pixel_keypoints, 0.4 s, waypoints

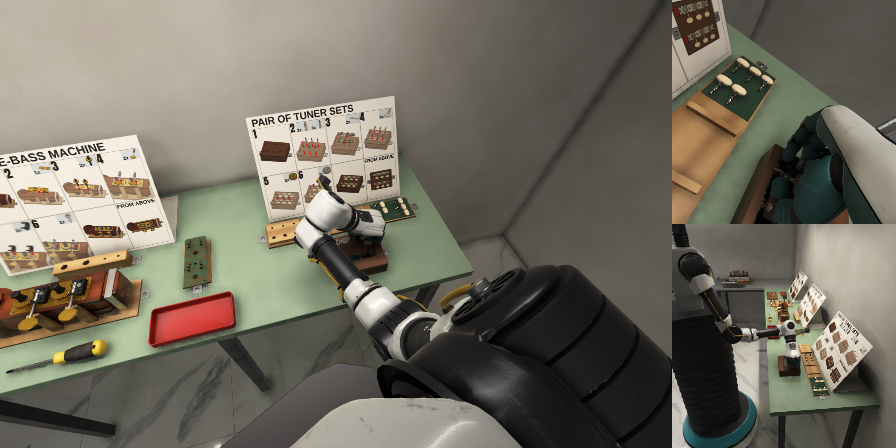R 84 30 872, 4 52 85, 95 -27 13, 10, tips 17 28 106, 18 61 108, 6 44 73, -10 41 64, -22 40 58. Base. Head -38 52. Camera 747, 0 -62 -78

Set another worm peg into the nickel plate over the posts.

R537461513530501511536495514t500505500i500501500m500500501r500500502l500500501 B500500500
